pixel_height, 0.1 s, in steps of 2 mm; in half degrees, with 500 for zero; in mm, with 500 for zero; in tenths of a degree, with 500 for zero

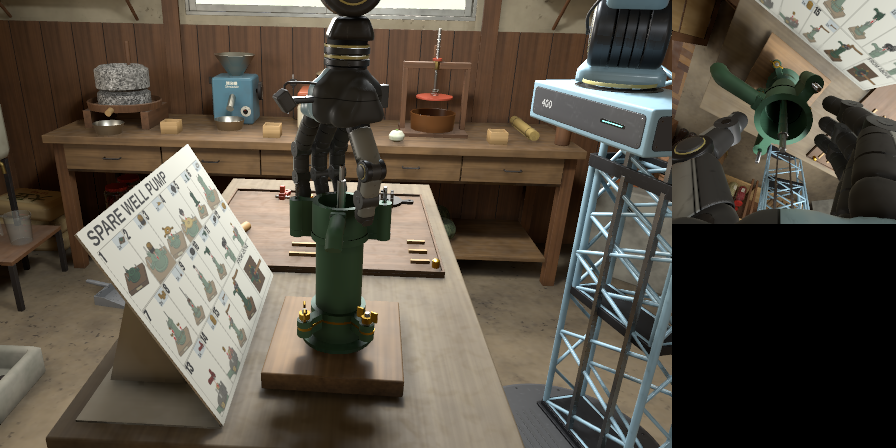R 13 256 743, -1 100 -1, -47 1 88, 98, tips 0 -62 176, 30 59 178, 0 59 178, -30 58 178. Base. Camera 1392, 1 37 93, 100 -2 0

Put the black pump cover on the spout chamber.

R341178580500500500498t500501500i500500500m500499500r500501500 B500500500
